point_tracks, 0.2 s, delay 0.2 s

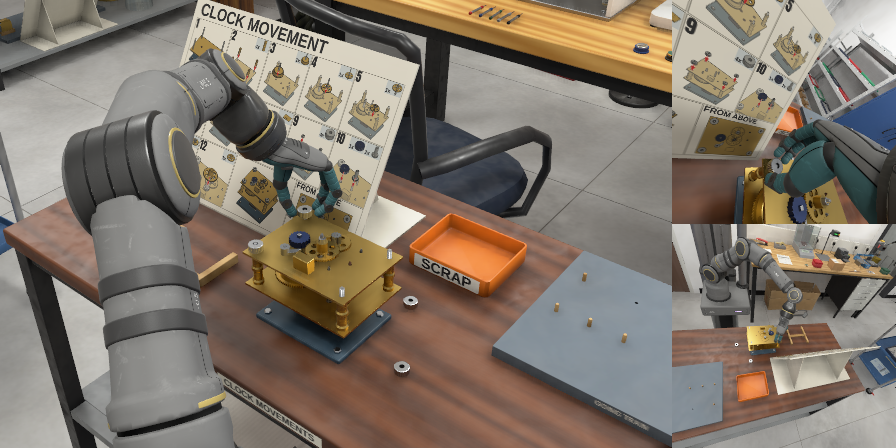R -40 -21 1047, 0 82 57, 98 -11 16, 21, tips 13 22 104, 20 55 105, 5 56 105. Base. Camera 702, -1 -82 -57
0: (302.5, 123.9, 0.978)
1: (288.7, 208.3, 1.044)
2: (320.0, 205.0, 1.050)
3: (0.013, 0.022, 0.104)
4: (0.020, 0.055, 0.105)
5: (0.005, 0.056, 0.105)
base: (0.000, 0.000, 0.000)

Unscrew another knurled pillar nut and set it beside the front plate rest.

0: (299.6, 124.9, 0.979)
1: (291.6, 206.0, 1.051)
2: (314.2, 209.2, 1.044)
3: (0.013, 0.029, 0.104)
4: (0.020, 0.051, 0.106)
5: (0.005, 0.050, 0.105)
